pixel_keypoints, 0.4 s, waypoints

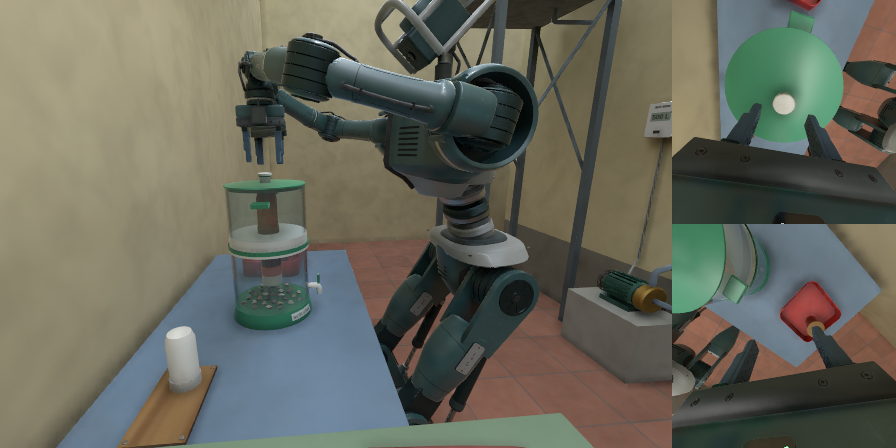R -209 -201 1024, 2 98 19, -83 -9 55, 76. L -180 -167 806, 2 97 23, 100 -4 8, 62. Base. Camera 441, -2 -97 -23

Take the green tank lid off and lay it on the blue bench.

R431342509443401509425401518 L424323504
